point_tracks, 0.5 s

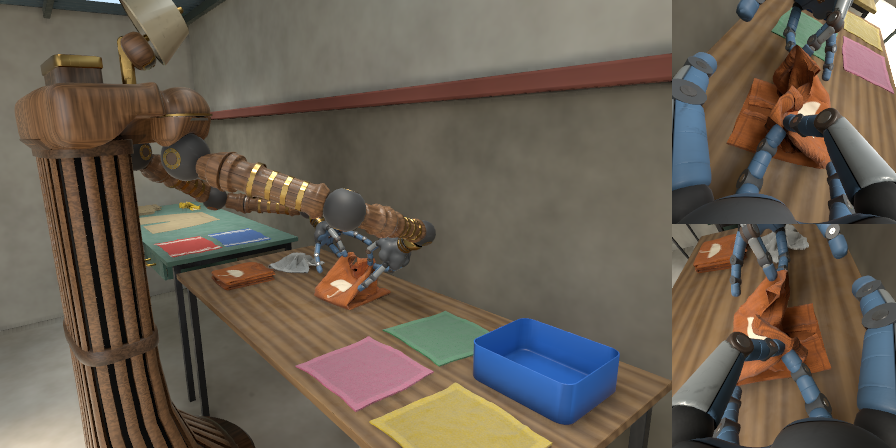R 138 151 1650, -50 43 75, 75 64 13, 0, tips 0 -12 175, 116 0 177, 1 8 173, -116 0 177. L 34 126 1776, 54 67 -51, -3 -59 -80, 0, tips 0 12 176, 115 0 177, 2 -8 174, -116 0 177. Base. Camera 649, -4 -98 -22
0: (391.9, 251.4, 1.560)
1: (370.5, 262.2, 1.649)
2: (374.5, 265.6, 1.651)
3: (0.000, -0.012, 0.175)
4: (0.116, 0.000, 0.177)
5: (0.001, 0.008, 0.173)
6: (-0.116, 0.000, 0.177)
10: (327.7, 234.1, 1.838)
11: (343.6, 253.4, 1.768)
12: (343.6, 256.1, 1.784)
13: (0.000, 0.012, 0.176)
14: (0.115, 0.000, 0.177)
15: (0.002, -0.008, 0.174)
16: (-0.116, 0.000, 0.177)
base: (0.000, 0.000, 0.000)

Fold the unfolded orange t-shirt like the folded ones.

0: (393.9, 253.0, 1.585)
1: (375.0, 267.4, 1.671)
2: (378.7, 271.3, 1.668)
3: (0.000, 0.000, 0.168)
5: (0.000, -0.009, 0.161)
10: (333.5, 236.9, 1.844)
11: (348.6, 259.0, 1.786)
12: (347.5, 261.4, 1.802)
13: (0.000, -0.001, 0.167)
14: (0.116, 0.000, 0.177)
15: (0.000, 0.010, 0.161)
16: (-0.115, 0.000, 0.177)
